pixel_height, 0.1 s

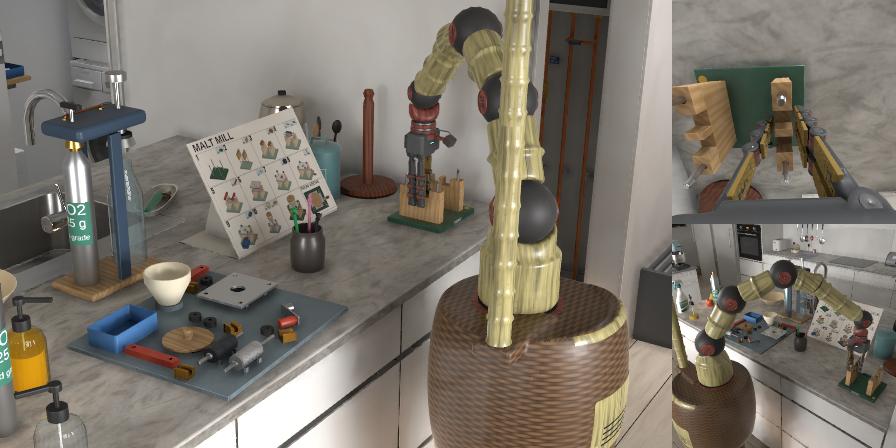R 222 913 2533, 0 100 0, -57 0 -82, 32. Base. Camera 990, 0 36 93, 100 0 0

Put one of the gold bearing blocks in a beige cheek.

R420190093500500500500 B500500500
